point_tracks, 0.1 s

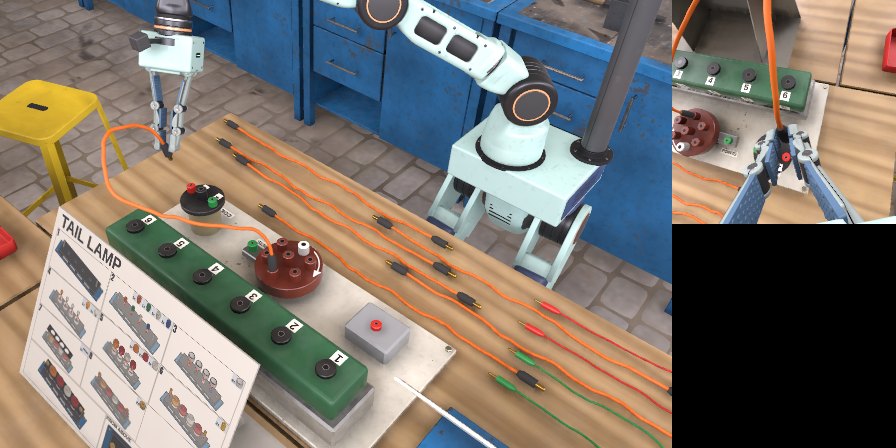R -301 -152 1154, -12 95 28, -97 -17 15, 14. Base. Camera 905, 2 -73 -68
0: (170.0, 69.6, 1.121)
1: (175.5, 139.4, 1.152)
2: (157.8, 136.6, 1.157)
base: (0.000, 0.000, 0.000)

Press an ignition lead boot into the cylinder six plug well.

0: (162.7, 92.1, 1.112)
1: (153.7, 161.4, 1.123)
2: (143.7, 158.8, 1.128)
